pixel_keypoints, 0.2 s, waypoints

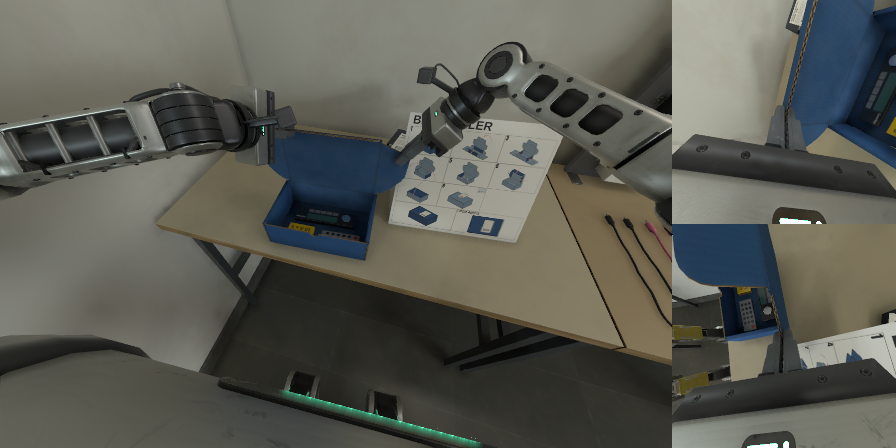R 145 -145 494, -54 42 73, 22 -76 61, 2. L -98 -189 449, 36 -34 87, -10 91 40, 2. Base. Head 12 52. Camera 1294, 0 -62 -78

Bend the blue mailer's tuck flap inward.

R614339501564404503564398495 L410384543450371513451359513 B500500500 E500499
